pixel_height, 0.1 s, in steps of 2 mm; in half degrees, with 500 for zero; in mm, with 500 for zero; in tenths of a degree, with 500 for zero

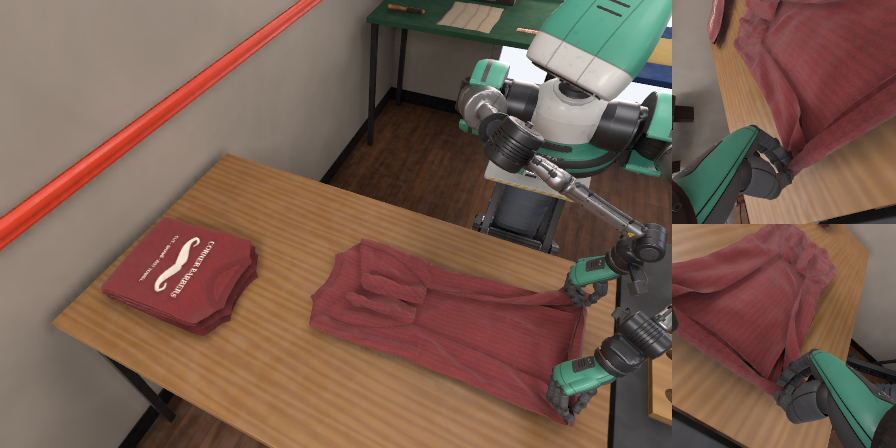R 569 880 536, 29 94 -15, -85 33 41, 0, tips 17 44 122, 22 60 125, 4 57 124, -12 53 122, -28 55 109. L 449 882 295, 14 88 -46, 92 -29 -27, 2, tips 15 -41 123, 21 -59 126, 4 -58 125, -12 -52 121, -28 -55 109. Base. Camera 1746, -2 74 67, 100 3 0

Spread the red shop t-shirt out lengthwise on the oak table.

R587304428499500499500t503525486i498481492m500492496r500500500l500501500 L575410426499500499498t501488496i499510496m500505498r500499500l500500500 B500500500
